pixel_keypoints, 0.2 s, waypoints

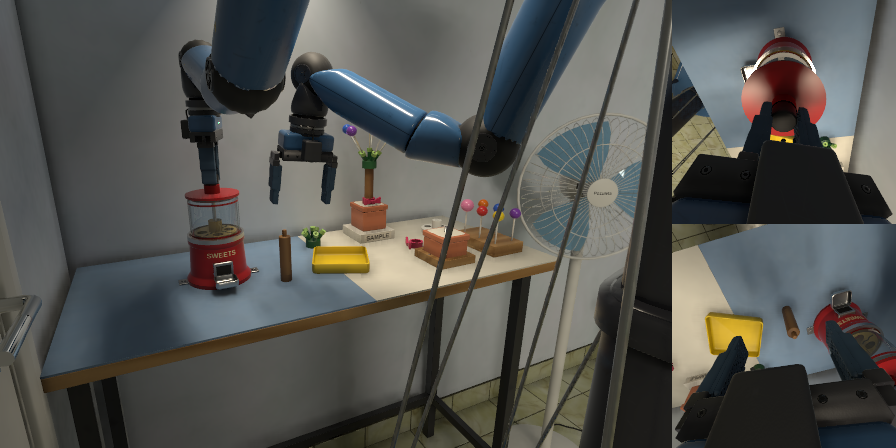R -68 -53 810, -12 94 33, -92 2 -39, 94. L -258 -99 865, 1 96 28, -11 -28 95, 28. Camera 373, -1 -96 -28

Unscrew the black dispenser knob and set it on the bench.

R470365500 L369338500372426492378430509
